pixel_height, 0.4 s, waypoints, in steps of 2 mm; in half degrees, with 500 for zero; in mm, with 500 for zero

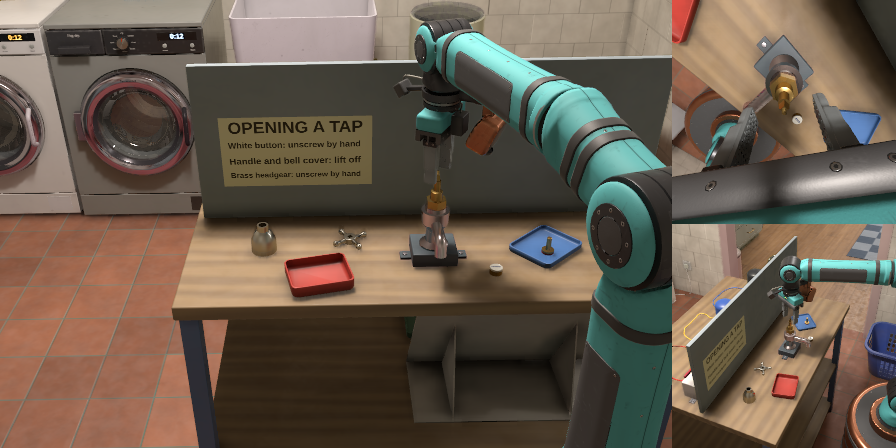R 173 610 1191, 0 100 0, 49 0 87, 58. Camera 1646, -1 52 86, 100 2 0

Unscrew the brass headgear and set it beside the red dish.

R435197489500501500500
